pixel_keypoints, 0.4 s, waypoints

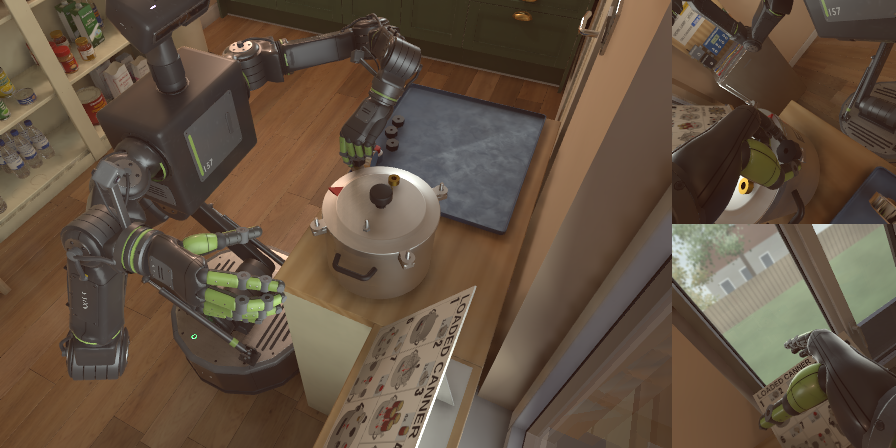R -91 44 604, 93 -9 35, 34 56 -75, 96, tips 15 -12 123, 21 106 124, 4 106 125, -13 107 122, -28 104 102. L 47 -144 1043, 5 64 76, 73 -54 42, 16, tips 20 -25 124, 15 -68 125, 7 -45 63, -10 -43 56, -22 -42 51. Base. Camera 898, -4 -64 -77

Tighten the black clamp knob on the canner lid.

R327568500 L520332501528392502514406500t500505500i500495500m500500500r500500500l501500500 B500500500
